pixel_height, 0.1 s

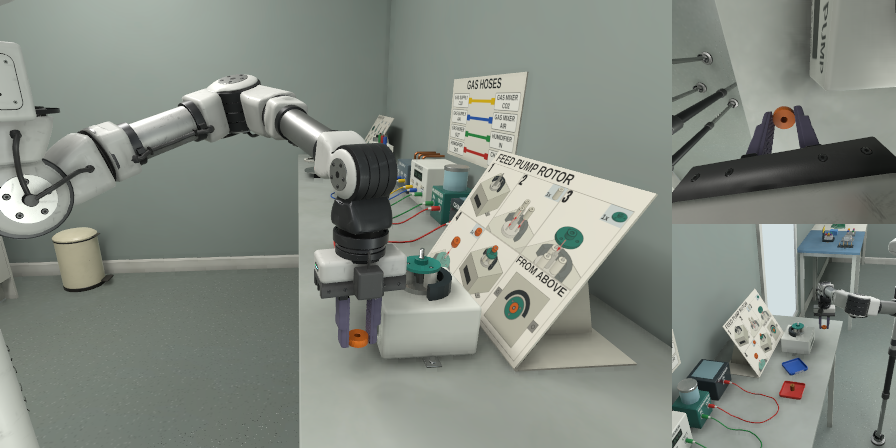R 31 309 458, -1 100 0, 97 1 25, 28. Camera 382, 0 31 95, 100 -1 0

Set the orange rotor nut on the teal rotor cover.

R372296116501488500472
